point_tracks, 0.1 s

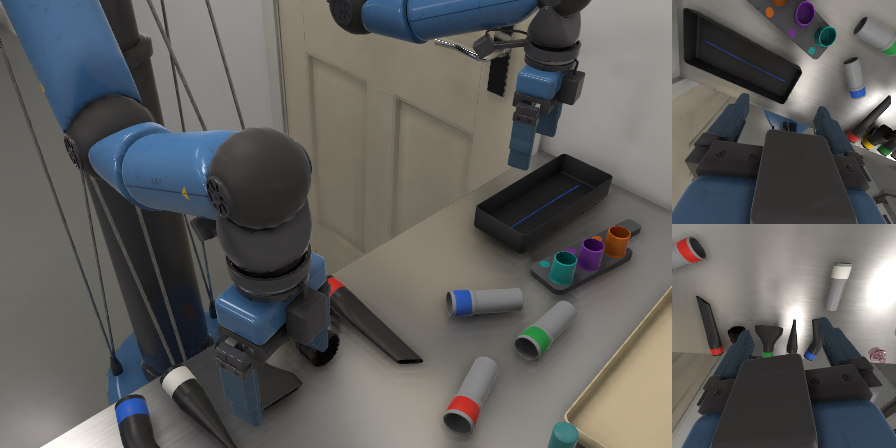R -51 140 625, 2 78 62, -56 52 -64, 94. L 281 -116 933, 2 78 62, -56 53 -64, 94. Base. Camera 672, -2 -78 -62
0: (270.7, 278.4, 0.550)
1: (315.8, 332.3, 0.661)
2: (242.1, 412.4, 0.589)
10: (547.7, 63.0, 0.859)
11: (517.0, 160.1, 0.897)
12: (546.6, 124.4, 0.970)
base: (0.000, 0.000, 0.000)

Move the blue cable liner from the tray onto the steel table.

0: (268.5, 276.2, 0.551)
1: (314.2, 330.6, 0.662)
2: (240.4, 410.4, 0.589)
10: (546.2, 61.7, 0.859)
11: (515.8, 158.9, 0.897)
12: (545.5, 123.3, 0.970)
base: (0.005, 0.001, -0.004)
